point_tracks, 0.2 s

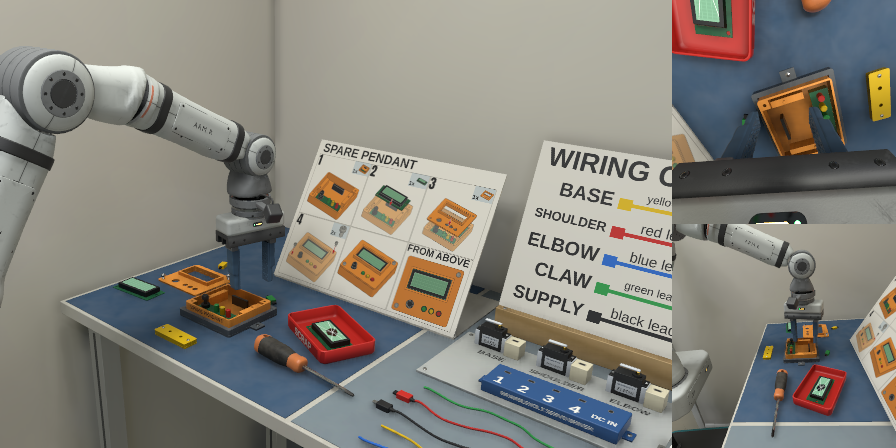R -149 95 1211, -2 95 32, -80 18 -57, 54. Camera 566, 2 -95 -32
0: (249.3, 211.9, 1.172)
1: (268.6, 272.2, 1.232)
2: (232.0, 281.5, 1.189)

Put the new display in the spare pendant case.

0: (218.7, 206.5, 1.197)
1: (237.7, 265.2, 1.259)
2: (202.5, 275.1, 1.213)
